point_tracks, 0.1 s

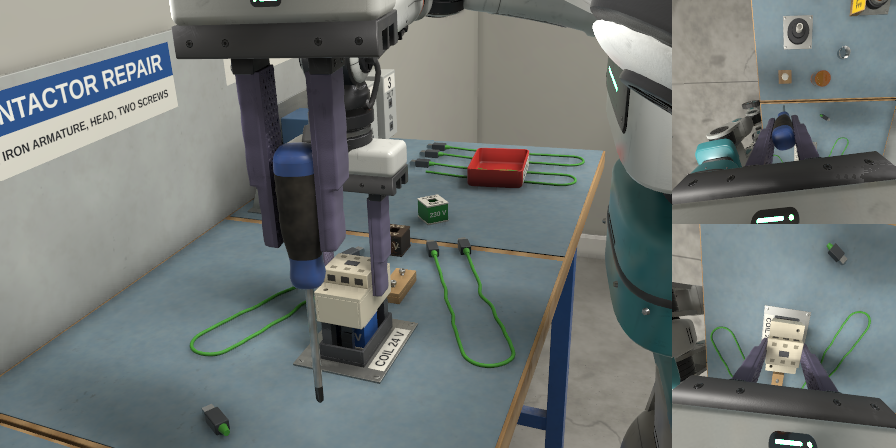R 20 64 825, 8 91 40, -90 -10 42, 56. L -22 2 481, 7 91 40, -95 -6 31, 29. Base. Camera 478, -7 -91 -40
0: (345.0, 181.2, 0.777)
1: (382.6, 282.4, 0.809)
2: (323.2, 273.5, 0.841)
10: (285.8, 47.2, 0.433)
11: (269.9, 223.7, 0.489)
12: (337.1, 228.4, 0.474)
base: (0.000, 0.000, 0.000)

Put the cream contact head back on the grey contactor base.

0: (346.2, 181.0, 0.778)
1: (379.5, 281.4, 0.812)
2: (328.1, 273.7, 0.839)
10: (286.3, 45.6, 0.433)
11: (289.7, 223.8, 0.484)
12: (317.2, 225.7, 0.478)
